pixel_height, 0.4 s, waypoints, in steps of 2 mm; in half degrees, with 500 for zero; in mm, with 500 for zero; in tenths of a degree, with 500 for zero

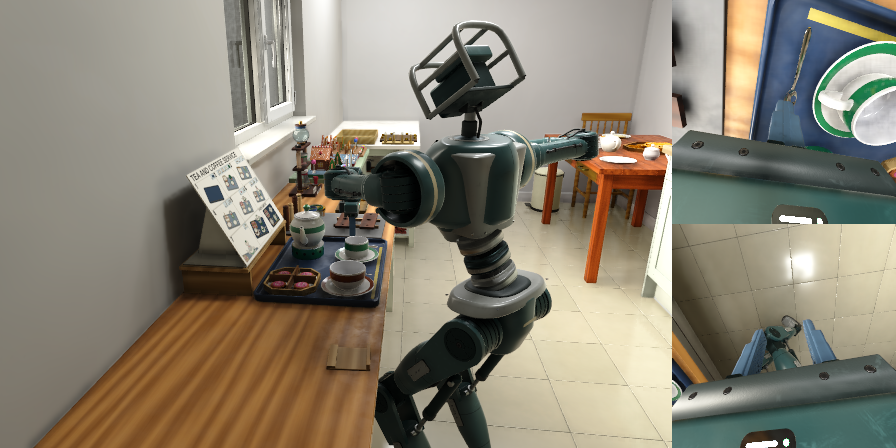R 505 538 1690, 0 100 0, 100 0 -6, 49. L 49 611 1680, 0 100 0, -13 0 -99, 0. Base. Camera 1411, -1 33 95, 100 2 0

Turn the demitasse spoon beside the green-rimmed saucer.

L351234394500500500501 B500500500
